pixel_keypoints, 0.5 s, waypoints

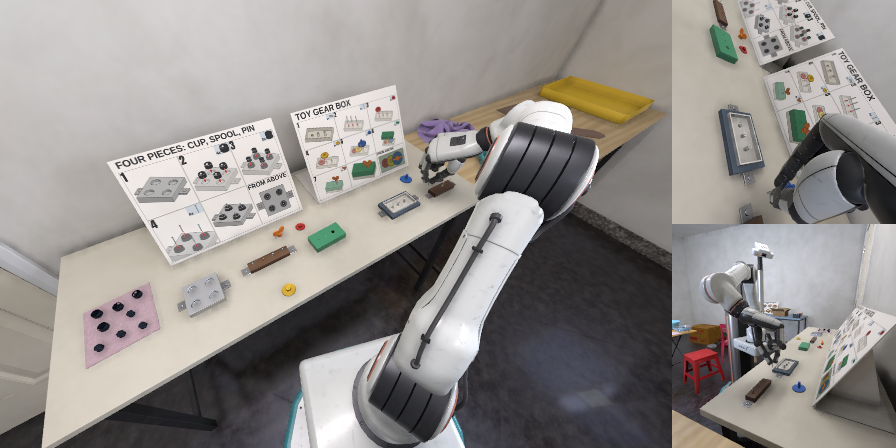R 318 -151 848, -3 43 90, -96 -27 10, 0, tips 21 57 176, 23 78 178, 9 62 100, -14 58 89, -31 56 81. Base. Head -15 49. Camera 622, 0 -66 -75

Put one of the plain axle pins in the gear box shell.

R587407473577444476571441476t500503499i500498499m500500500r500500501l501501501 B500500500
